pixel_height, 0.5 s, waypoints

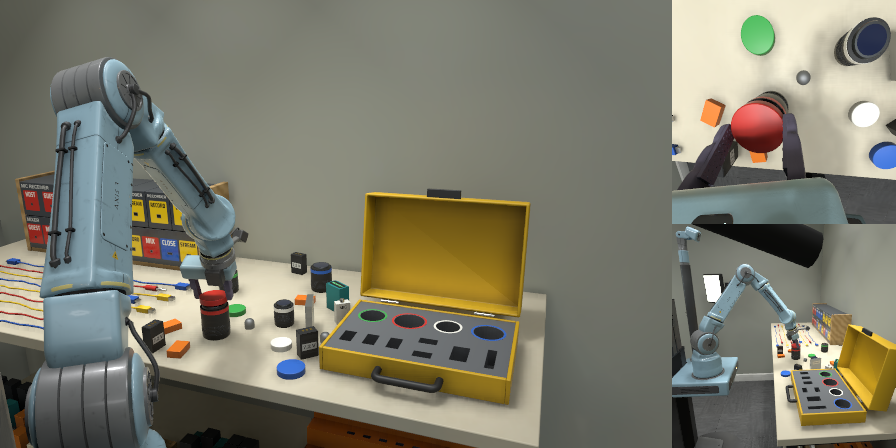R -237 448 1062, 4 94 34, 99 0 -14, 58. Base. Camera 544, -1 27 96, 100 2 0

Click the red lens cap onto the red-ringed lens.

R226297086501500500491 B500500500
